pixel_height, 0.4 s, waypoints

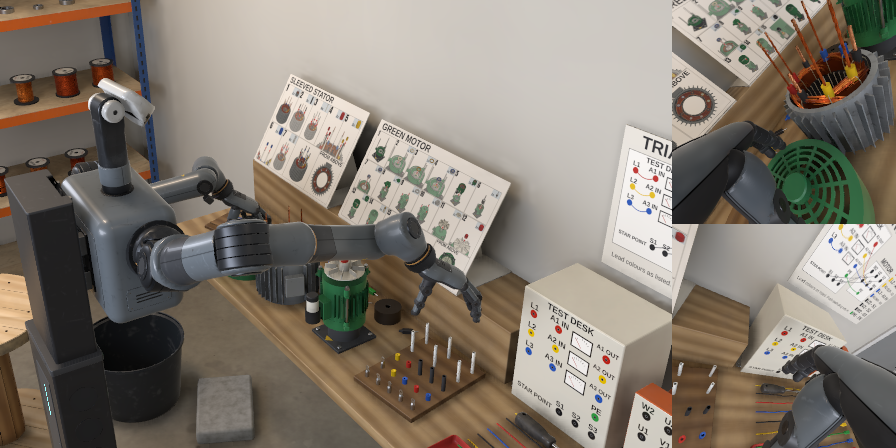R 228 998 1454, -1 100 0, 100 1 6, 96, tips 17 -13 122, 29 106 123, 6 107 125, -18 107 121. L -251 1184 2102, 0 100 -1, -99 0 -14, 96, tips 17 12 122, 29 -106 124, 6 -107 125, -13 -40 67. Base. Camera 1292, 0 48 88, 100 0 0

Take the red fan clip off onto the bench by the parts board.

R444308294i500500500r500500500 L252214184500503500473t500483501i499515501m500518500r500500500 B500500500
